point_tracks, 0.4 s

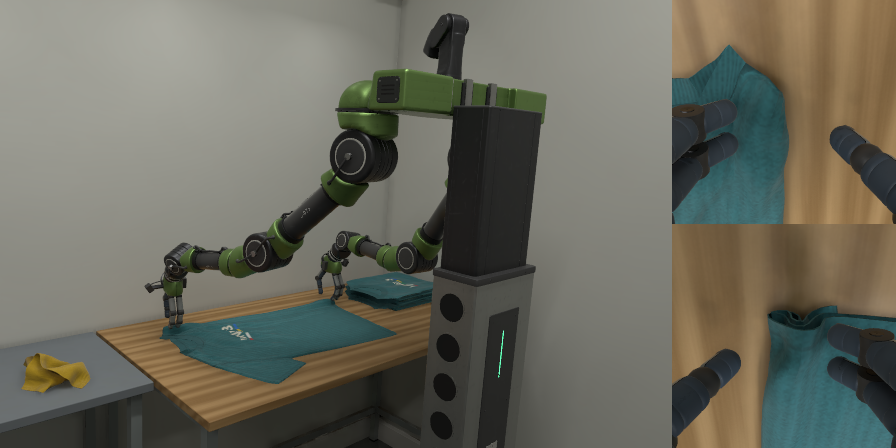R -31 264 2127, -12 97 21, 73 23 -64, 55, tips 0 -37 145, 12 35 147, -12 35 146. L -518 297 1761, -12 96 26, -52 -28 81, 58, tips 0 38 145, 12 -37 146, -12 -37 146. Base. Camera 1449, 5 -99 -16
0: (330.6, 262.3, 2.101)
1: (319.9, 289.4, 2.151)
2: (334.1, 295.5, 2.103)
3: (0.000, -0.037, 0.145)
4: (0.012, 0.035, 0.147)
5: (-0.012, 0.035, 0.146)
10: (171.7, 281.8, 1.730)
11: (166.6, 312.4, 1.792)
12: (173.6, 322.7, 1.729)
13: (0.000, 0.038, 0.145)
14: (0.012, -0.037, 0.146)
15: (-0.012, -0.037, 0.146)
base: (0.000, 0.000, 0.000)

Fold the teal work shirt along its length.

0: (331.0, 258.2, 2.099)
1: (320.3, 285.5, 2.149)
2: (334.6, 291.5, 2.101)
5: (-0.012, 0.036, 0.147)
10: (171.7, 276.9, 1.728)
11: (166.6, 307.7, 1.790)
12: (173.6, 317.9, 1.727)
14: (0.012, -0.038, 0.146)
15: (-0.012, -0.036, 0.146)
